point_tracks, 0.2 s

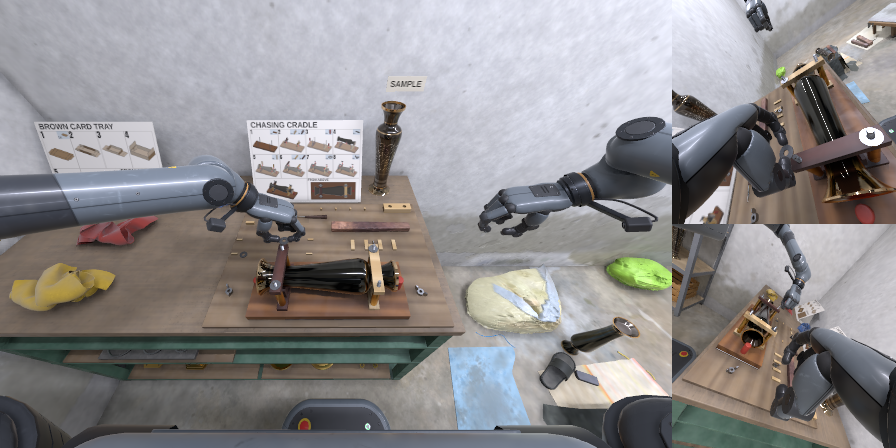R 353 16 504, -23 62 75, -96 -28 -6, 17, tips 17 23 107, 26 70 109, 6 44 75, -13 40 66. L -127 40 560, 0 69 72, -97 18 -17, 7, tips 17 -29 108, 25 -61 109, 6 -44 65, -13 -41 59. Base. Head 0 47. Camera 601, 0 -68 -73
0: (540.5, 191.3, 0.415)
1: (499.2, 232.5, 0.506)
2: (484.0, 227.8, 0.503)
3: (0.017, 0.023, 0.107)
4: (0.026, 0.070, 0.109)
5: (0.006, 0.044, 0.075)
6: (-0.013, 0.040, 0.066)
10: (274.7, 202.5, 0.474)
11: (278.6, 239.9, 0.558)
12: (289.6, 237.8, 0.563)
13: (0.017, -0.029, 0.108)
14: (0.025, -0.061, 0.109)
15: (0.006, -0.044, 0.065)
16: (-0.013, -0.041, 0.059)
base: (0.000, 0.000, 0.000)
head: (0.001, 0.821)

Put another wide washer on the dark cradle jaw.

0: (540.6, 191.3, 0.415)
1: (499.3, 232.5, 0.505)
2: (484.1, 227.8, 0.503)
3: (0.017, 0.023, 0.108)
5: (0.006, 0.044, 0.074)
10: (273.6, 203.4, 0.472)
11: (279.1, 240.5, 0.557)
12: (287.2, 239.0, 0.560)
13: (0.018, -0.033, 0.106)
14: (0.025, -0.056, 0.107)
